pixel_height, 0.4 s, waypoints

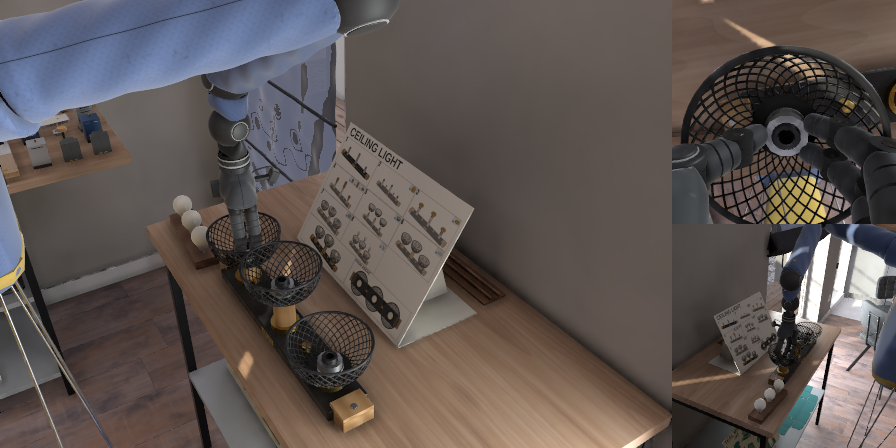R -201 764 1084, 0 100 1, 32 1 -95, 31, tips 0 -27 177, 15 27 178, -15 26 178. Base. Camera 877, -1 55 83, 100 2 0

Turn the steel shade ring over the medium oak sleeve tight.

R244242112500591500485t500511497i500492498m500493498 B500500500
